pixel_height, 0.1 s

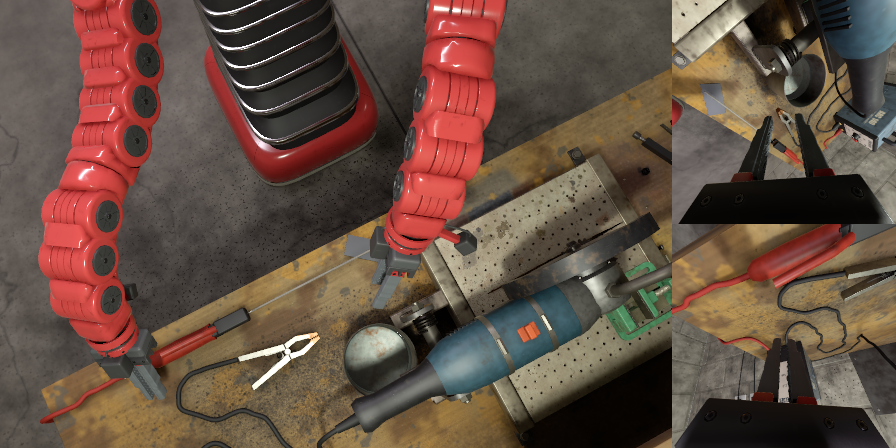R -289 989 -97, 19 77 -61, 98 -19 6, 8. L 70 915 61, -20 86 -46, -2 -48 -88, 32. Camera 1111, 0 98 18, 100 0 0

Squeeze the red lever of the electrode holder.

R153373110500525510501 L345288144500479515495
